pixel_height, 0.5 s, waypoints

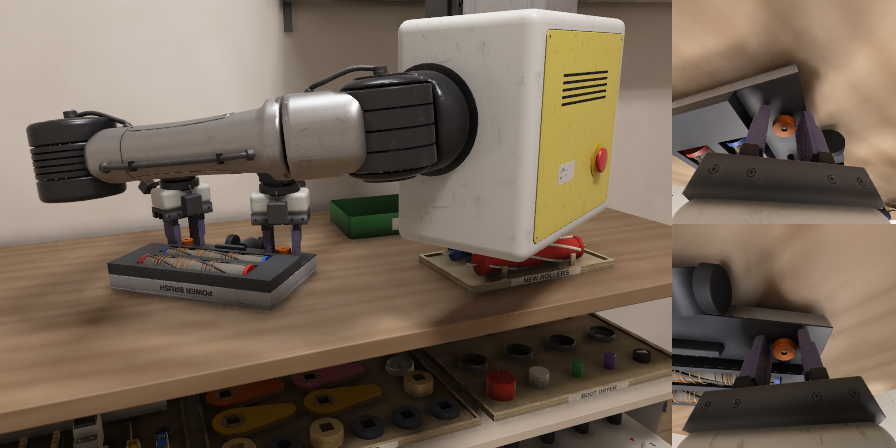R -101 305 942, 0 100 0, 100 0 -5, 35. L -289 305 1012, 0 100 0, 74 0 68, 35. Base. Camera 352, -1 27 96, 100 3 0

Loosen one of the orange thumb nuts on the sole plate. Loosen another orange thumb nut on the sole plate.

R282248047500500500465 L185239047500500500465 B500500500
